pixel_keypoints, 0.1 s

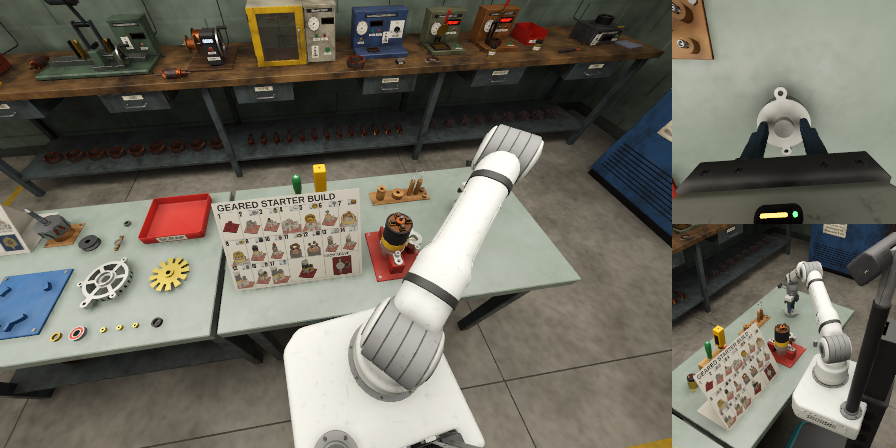R 512 -72 981, 0 60 80, 97 -20 15, 45. Base. Head -15 53. Camera 782, 0 -60 -80

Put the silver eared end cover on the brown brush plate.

R641440502620475502634470502 B500500500 E500500
